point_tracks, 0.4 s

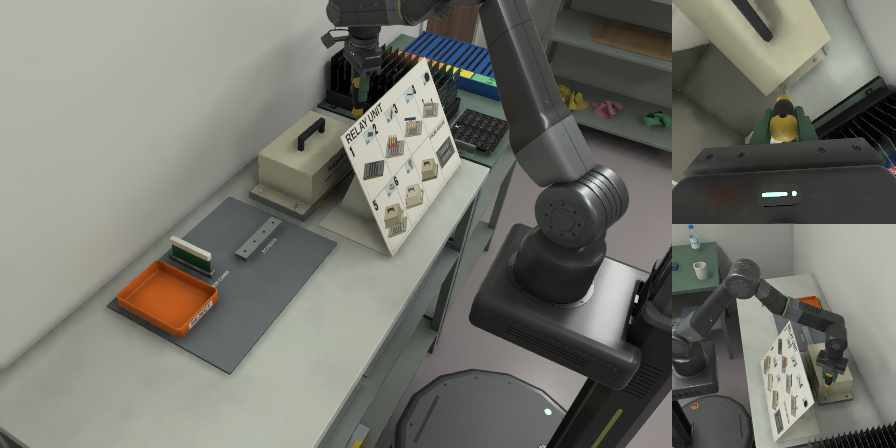R 57 -322 1445, -5 74 67, -39 -63 67, 31. Base. Camera 934, 5 -74 -68
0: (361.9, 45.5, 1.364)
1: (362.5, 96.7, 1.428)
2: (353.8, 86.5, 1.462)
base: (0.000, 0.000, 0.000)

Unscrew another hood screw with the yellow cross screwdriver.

0: (362.6, 46.5, 1.365)
1: (367.1, 94.0, 1.442)
2: (350.5, 91.0, 1.449)
